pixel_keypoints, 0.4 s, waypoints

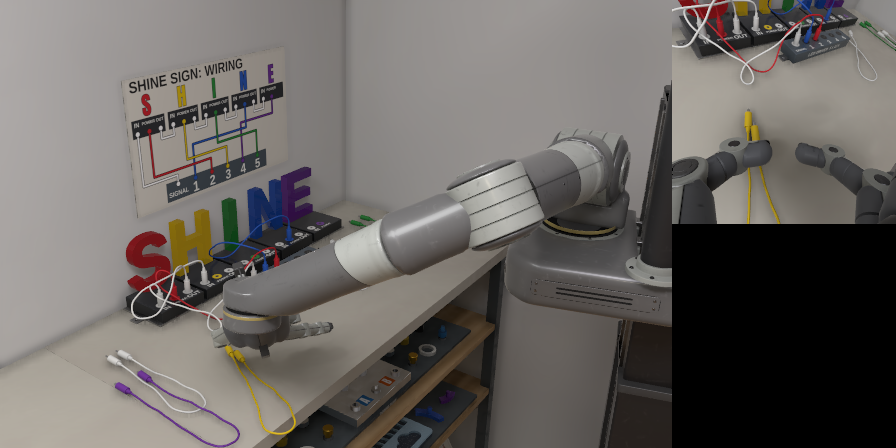R -145 200 1362, -7 29 96, 95 -26 15, 23, tips 0 -24 158, 30 125 156, 0 22 160, -30 123 158. Base. Camera 804, -1 -92 -40

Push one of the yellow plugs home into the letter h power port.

R421655512410666512431655513t500500500m500500500r500502497 B500500500
